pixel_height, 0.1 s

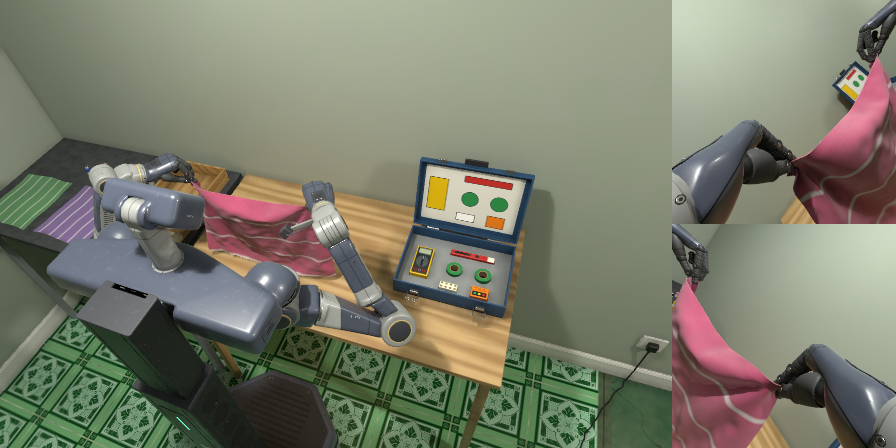R -154 881 882, -13 84 53, -21 -55 81, 0, tips 13 42 126, 23 49 125, 5 51 125, -10 43 56, -22 42 51. L -526 881 1023, 46 83 31, -69 56 -46, 0, tips 16 -43 125, 25 -50 126, 6 -45 124, -10 -43 56, -22 -42 51. Base. Camera 1250, -7 74 67, 99 10 0

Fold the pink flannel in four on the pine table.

R313200386502501501501t506536484i496485494m500485491r500500500l500500500 L189174386501500498500t504467484i493517492m498512492r500500500l501501501 B500500500
